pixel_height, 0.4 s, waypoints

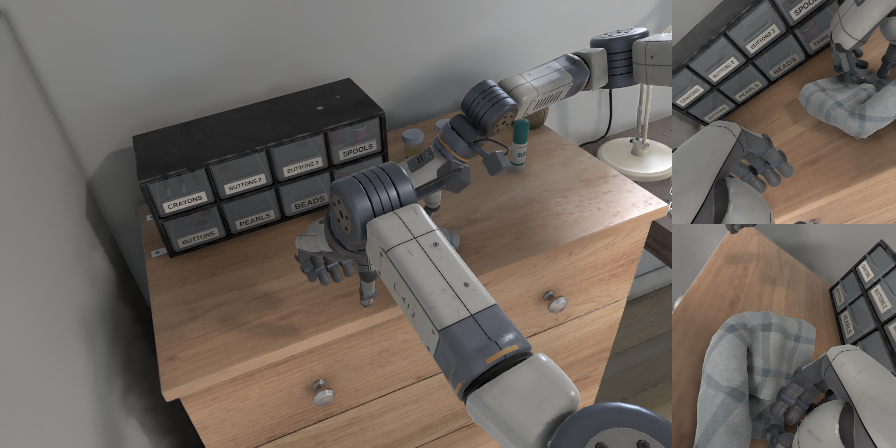R 49 543 649, -10 100 -1, -99 -10 -10, 6, tips 16 37 122, 21 57 124, 4 60 124, -12 57 121, -28 58 110. L -34 469 468, 1 100 0, 46 0 -89, 40, tips 15 -19 124, 21 -74 125, 4 -74 125, -12 -75 122, -27 -77 109. Camera 558, -8 62 78, 99 12 0

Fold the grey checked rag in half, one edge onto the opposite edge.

R407229015500500500505t500494502i500502501m500499501r500497500l500498500 L353282089500500500499t500500499i500499500m500500500r500500500
